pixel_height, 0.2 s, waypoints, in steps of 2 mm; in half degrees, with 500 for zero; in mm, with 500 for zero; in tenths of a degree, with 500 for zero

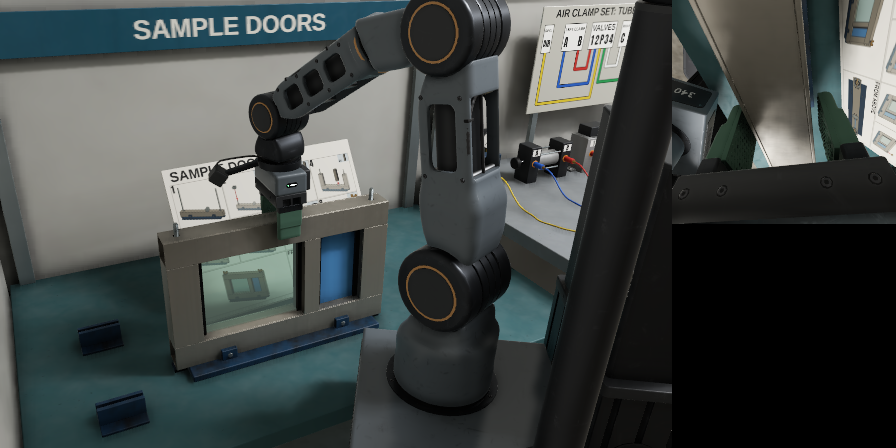R -80 453 925, 0 100 0, -46 0 89, 58. Base. Camera 1453, 1 44 90, 100 -3 0

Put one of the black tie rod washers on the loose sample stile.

R298181535 B501500500
